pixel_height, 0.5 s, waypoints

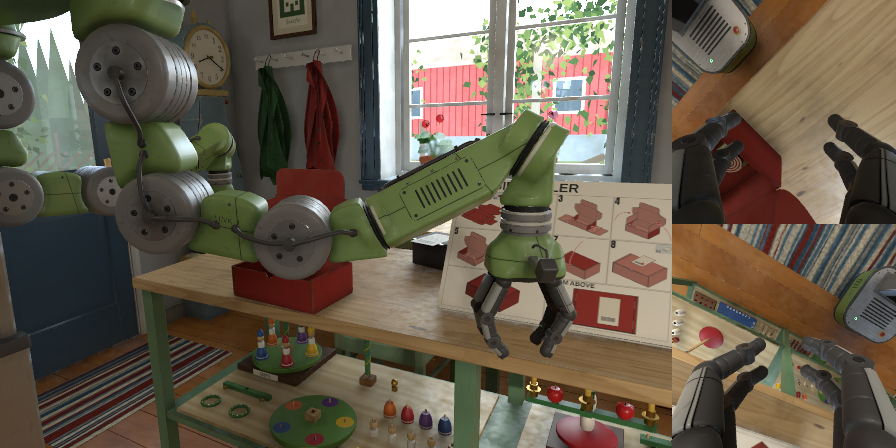R 233 292 598, 0 100 0, -100 0 3, 39, tips 18 -28 147, 18 28 147, -18 27 147, -18 -28 147. L -291 293 1205, 1 100 0, -27 0 96, 97, tips 19 56 146, 18 -56 147, -18 -57 146, -18 57 147. Base. Camera 403, -1 21 98, 100 3 0

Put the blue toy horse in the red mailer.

R519340110500500500501i500501500m500500500r500500500 L194234110499414501501t500500500i500500500m500500500r500500500 B500500500
